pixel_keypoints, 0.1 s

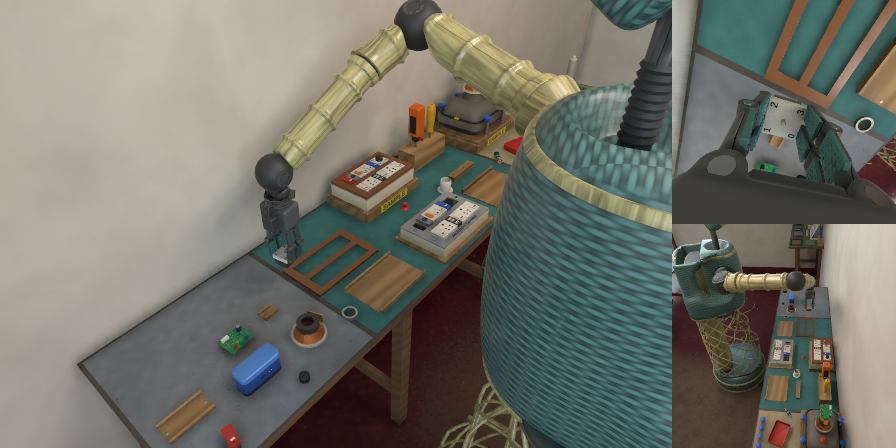R -129 64 1261, 5 78 62, 83 31 -46, 45. Camera 933, -6 -79 -61

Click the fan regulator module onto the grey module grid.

R462469518459519515476529519
